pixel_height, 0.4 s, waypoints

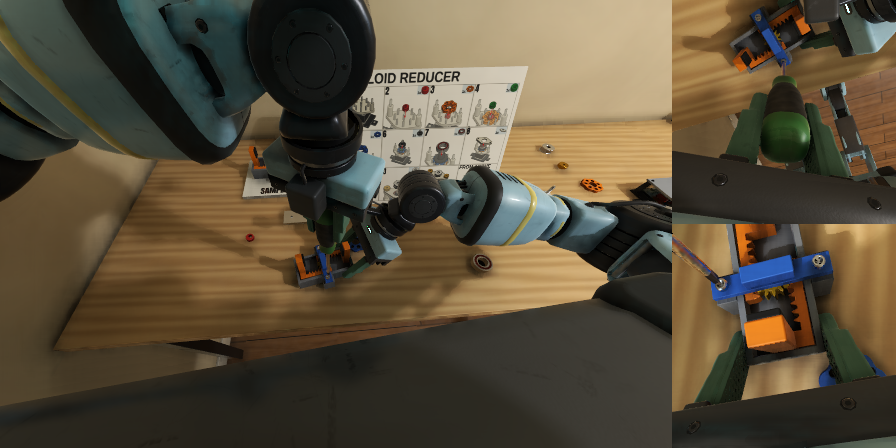R 18 446 214, -59 79 -18, -29 0 96, 56. L -13 257 173, -1 100 -1, 90 0 -45, 29. Base. Camera 469, 0 82 57, 100 0 0

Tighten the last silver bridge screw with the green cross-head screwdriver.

R343259023500500500490 L323226211501392501471 B500500500
